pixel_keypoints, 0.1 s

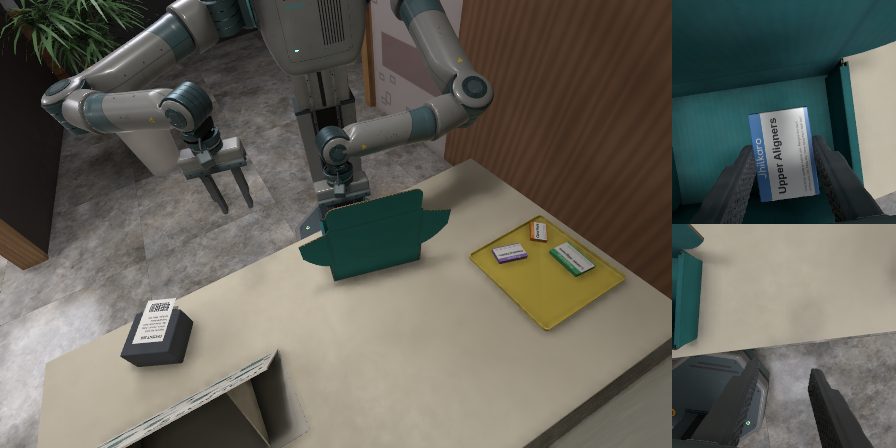R -239 -47 817, 14 65 74, -97 24 -3, 50. L 38 20 912, 17 74 65, -97 25 -3, 56. Base. Camera 790, -14 -66 -74

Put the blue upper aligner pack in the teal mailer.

R382412500 L509481552503534547526526547 B500500500
